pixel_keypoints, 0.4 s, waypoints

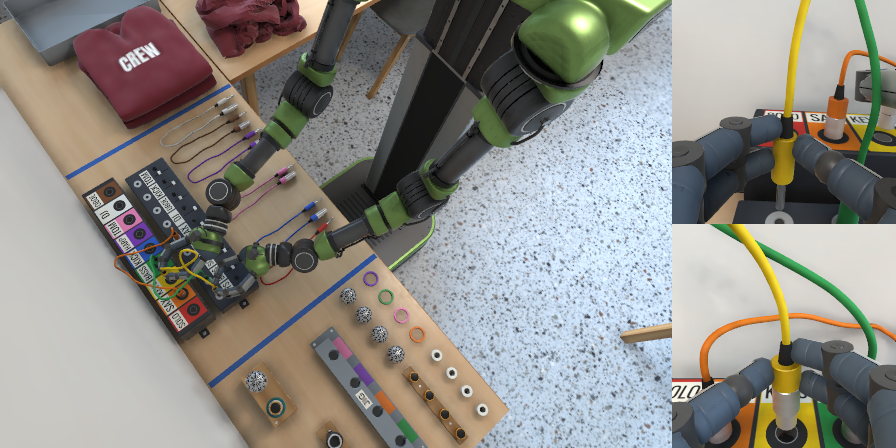R -419 117 1112, -77 62 -15, -63 -76 14, 10, tips 0 -14 145, 12 12 146, -12 15 147. L -300 162 1140, -77 58 -26, -64 -73 26, 7, tips 0 13 144, 12 -10 146, -12 -12 146. Base. Camera 2020, 9 -35 -93

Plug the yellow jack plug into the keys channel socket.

R371524501335573502330564501t500520490i500485493m500482492 L421551502381589502385598503t500482492i500516493m500517492 B500500500
